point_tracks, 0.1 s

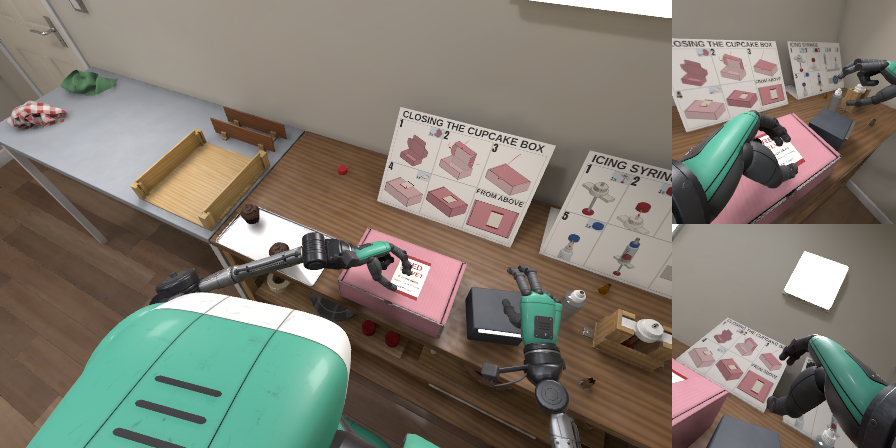R 372 136 774, 4 -32 95, 11 -94 -32, 60, tips 15 9 124, 24 84 126, 6 84 125, -10 40 66, -21 40 60. L 147 127 858, 61 73 32, -66 69 -31, 35, tips 15 -23 125, 23 -72 125, 6 -74 126, -10 -40 66, -21 -39 60. Base. Camera 913, -7 -61 -79
0: (538.2, 319.5, 0.660)
1: (505.5, 303.7, 0.786)
2: (515.5, 270.3, 0.761)
3: (0.015, 0.009, 0.124)
4: (0.024, 0.084, 0.126)
5: (0.006, 0.084, 0.125)
6: (-0.010, 0.040, 0.066)
7: (-0.021, 0.040, 0.060)
10: (368.2, 241.0, 0.819)
11: (390.6, 286.0, 0.849)
12: (404.8, 268.7, 0.866)
13: (0.015, -0.023, 0.125)
14: (0.023, -0.072, 0.125)
15: (0.006, -0.074, 0.126)
16: (-0.010, -0.040, 0.066)
17: (-0.021, -0.039, 0.060)
base: (0.000, 0.000, 0.000)

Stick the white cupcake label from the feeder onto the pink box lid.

0: (537.9, 319.4, 0.660)
1: (505.3, 303.6, 0.787)
2: (515.3, 270.3, 0.761)
3: (0.015, 0.010, 0.124)
7: (-0.022, 0.040, 0.059)
10: (354.3, 224.1, 0.826)
11: (373.7, 273.1, 0.852)
12: (394.4, 249.0, 0.877)
13: (0.015, -0.009, 0.125)
14: (0.023, -0.084, 0.125)
15: (0.006, -0.084, 0.126)
17: (-0.021, -0.039, 0.059)
